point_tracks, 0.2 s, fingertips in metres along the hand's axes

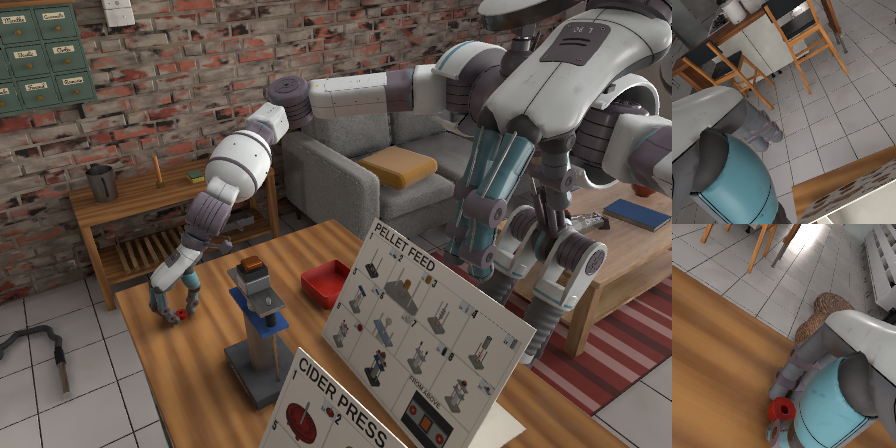R -375 212 1187, 3 86 50, -85 29 -45, 18, tips 20 37 153, 34 75 155, 9 75 155. L 156 -4 425, 3 86 51, 76 -34 55, 119, tips 21 14 152, 30 -130 154, 6 -130 154. Base. Camera 793, -3 -86 -51
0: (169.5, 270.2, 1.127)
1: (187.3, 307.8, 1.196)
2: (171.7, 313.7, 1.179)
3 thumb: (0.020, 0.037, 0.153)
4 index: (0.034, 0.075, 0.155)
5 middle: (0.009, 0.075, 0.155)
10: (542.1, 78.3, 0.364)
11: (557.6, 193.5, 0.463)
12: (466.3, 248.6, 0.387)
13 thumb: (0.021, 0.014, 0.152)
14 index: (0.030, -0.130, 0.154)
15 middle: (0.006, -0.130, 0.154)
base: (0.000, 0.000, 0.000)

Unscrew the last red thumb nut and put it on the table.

0: (169.9, 270.9, 1.128)
1: (184.6, 309.6, 1.194)
2: (175.2, 313.2, 1.184)
3 thumb: (0.022, 0.053, 0.149)
4 index: (0.032, 0.066, 0.152)
5 middle: (0.009, 0.068, 0.152)
10: (542.1, 78.5, 0.364)
11: (557.6, 193.7, 0.463)
12: (466.4, 248.8, 0.387)
